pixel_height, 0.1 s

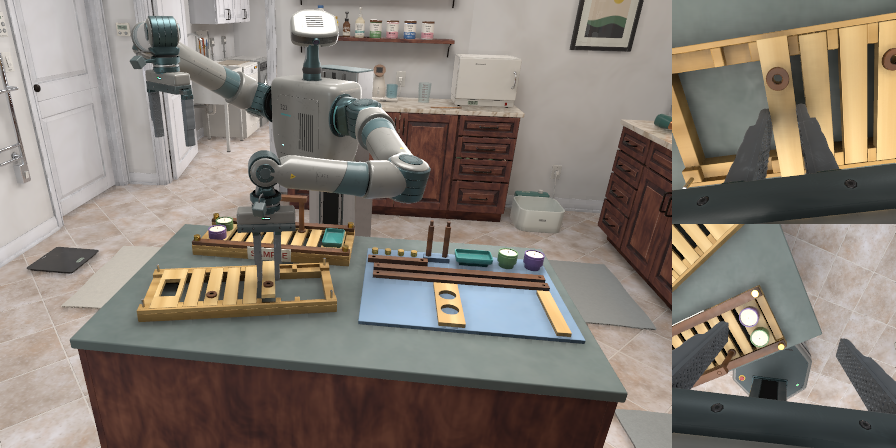R -421 318 1269, 0 100 0, -78 0 63, 128. L -148 581 1008, 0 100 -4, -99 0 -12, 29. Base. Camera 636, 1 40 91, 100 -2 0

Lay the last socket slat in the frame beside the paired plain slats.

R173136318500500500500 L267275053500500500489 B500500500
